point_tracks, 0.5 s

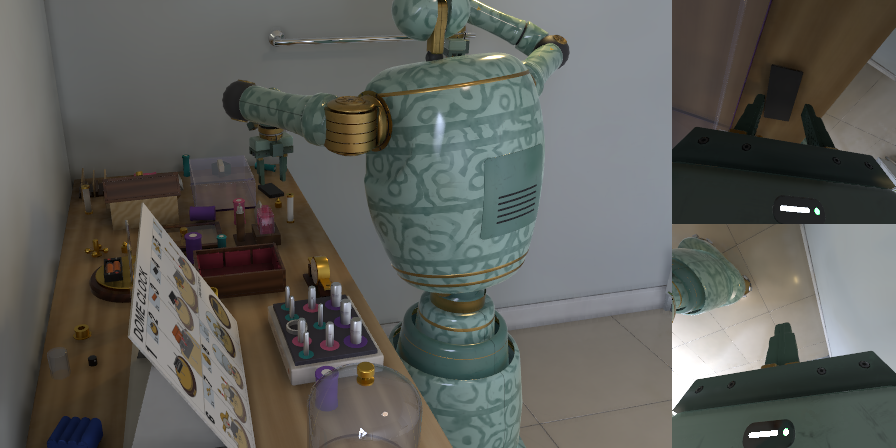R 318 -403 2000, -1 91 40, -12 -40 91, 0. L -176 -127 1967, -1 91 42, 88 -19 43, 52. Base. Camera 1493, 1 -91 -42
0: (451.6, 36.1, 1.951)
1: (449.2, 80.5, 1.991)
2: (447.3, 78.9, 2.009)
10: (270.1, 135.7, 1.917)
11: (283.2, 175.2, 1.983)
12: (259.1, 179.4, 1.952)
base: (0.000, 0.000, 0.000)

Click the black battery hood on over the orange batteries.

0: (452.0, 36.1, 1.950)
1: (449.6, 80.5, 1.990)
2: (447.7, 78.9, 2.008)
10: (268.2, 144.8, 1.927)
11: (281.3, 183.8, 1.994)
12: (257.4, 188.2, 1.962)
